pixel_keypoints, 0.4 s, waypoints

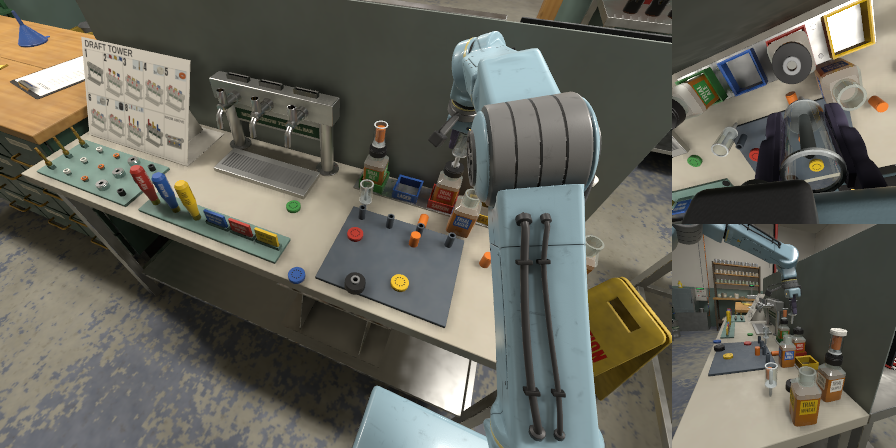R 269 -182 722, 10 51 86, 84 42 -35, 32. Base. Camera 1472, 0 -64 -77

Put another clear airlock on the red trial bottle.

R633306537612367529629375535 B500499500
